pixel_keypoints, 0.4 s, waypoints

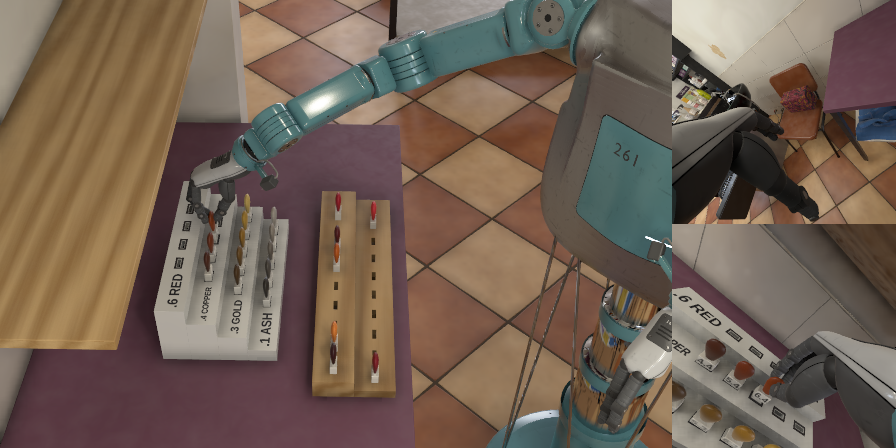R -225 -18 1644, -11 75 65, -99 -13 -2, 4, tips 15 37 124, 25 56 126, 6 57 125. L 395 225 1205, 0 74 67, 72 -47 51, 96, tips 15 12 123, 21 -106 124, 4 -106 125. Base. Camera 1247, 0 -74 -67

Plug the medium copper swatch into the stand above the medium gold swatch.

R381418509383496509373493508t504521492i496486494m500491496 L814662500 B500500500
